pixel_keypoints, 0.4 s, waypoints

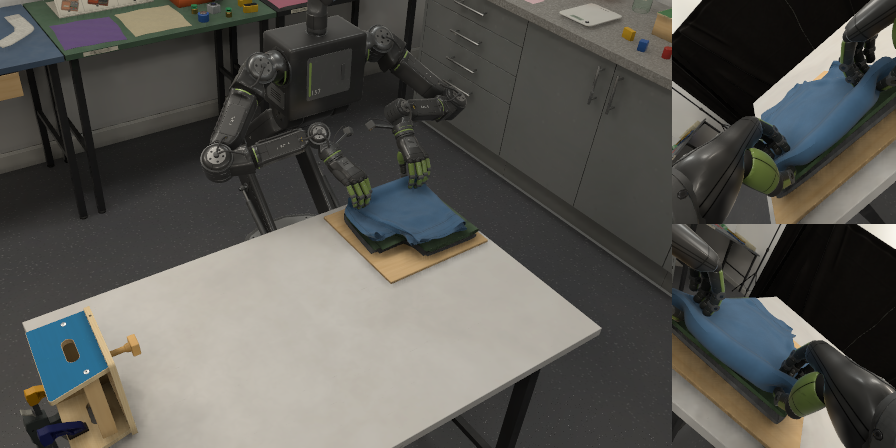R 69 -68 2121, 19 86 46, 69 22 -69, 19, tips 16 34 122, 21 66 124, 4 70 124, -13 69 122, -27 71 109. L 219 -125 2210, 3 92 38, -39 -34 86, 24, tips 16 -31 122, 21 -67 124, 4 -71 124, -12 -70 122, -28 -71 109. Base. Camera 1315, 5 -79 -62

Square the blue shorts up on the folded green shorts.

R513408502520463496525464502t501515497i499489498m500491499r500493500l500493500 L571380503571436496573438504t502479493i499514496m500510498r500507500l500507500 B500500500
